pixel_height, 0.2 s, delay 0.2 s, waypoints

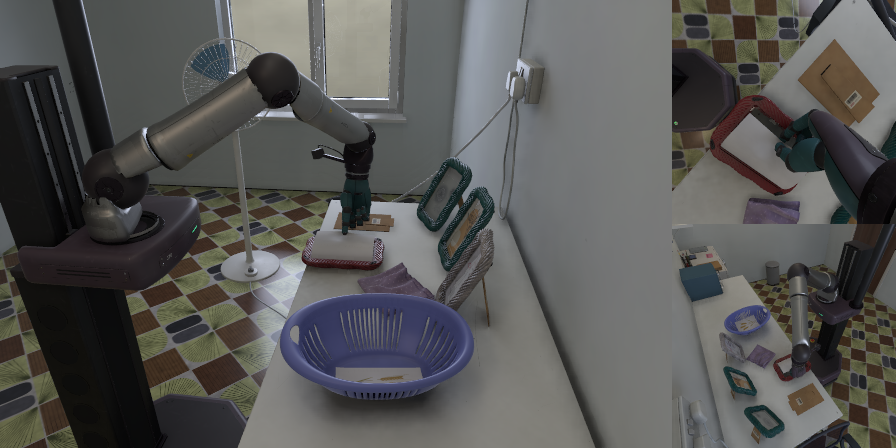R 19 561 1073, -9 68 -72, 0 73 69, 0, tips 22 52 120, 21 63 127, 6 44 74, -10 40 66, -21 39 60. Camera 617, -1 45 89, 100 2 0

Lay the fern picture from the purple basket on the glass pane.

R346230056532500495500t500503499i500497499m500500500r500500500l500500500
